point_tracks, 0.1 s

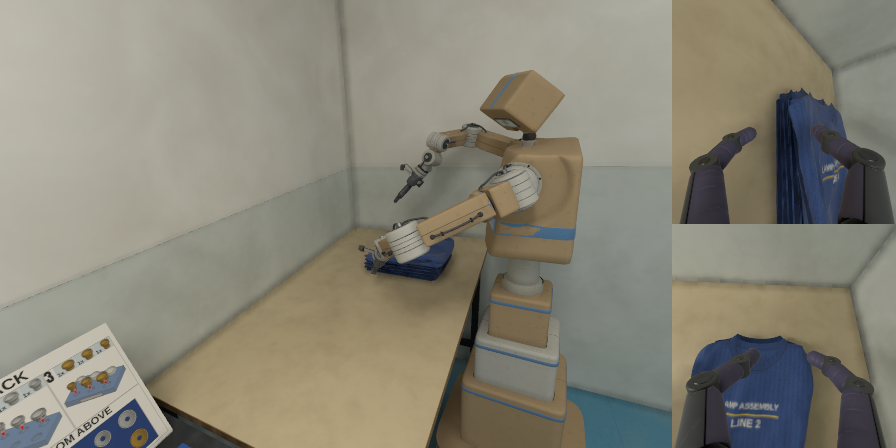R 291 -120 1591, -50 67 55, 48 -31 82, 54, tips 0 -36 146, 0 35 147. L 158 145 1386, -7 27 96, 24 -93 28, 64, tips 0 41 146, 0 -40 147. Base. Camera 692, -9 -95 -31
0: (414.2, 177.5, 1.526)
1: (395.4, 199.0, 1.561)
2: (400.6, 195.0, 1.622)
3: (0.000, -0.036, 0.146)
4: (0.000, 0.035, 0.147)
10: (380.1, 253.4, 1.271)
11: (376.4, 249.0, 1.398)
12: (372.1, 269.1, 1.374)
13: (0.000, 0.041, 0.146)
14: (0.000, -0.040, 0.147)
base: (0.000, 0.000, 0.000)

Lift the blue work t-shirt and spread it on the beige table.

0: (414.2, 177.6, 1.526)
1: (395.3, 199.1, 1.561)
2: (400.6, 195.1, 1.622)
3: (0.000, -0.035, 0.146)
10: (380.1, 254.3, 1.278)
11: (376.4, 249.9, 1.405)
12: (372.1, 269.9, 1.381)
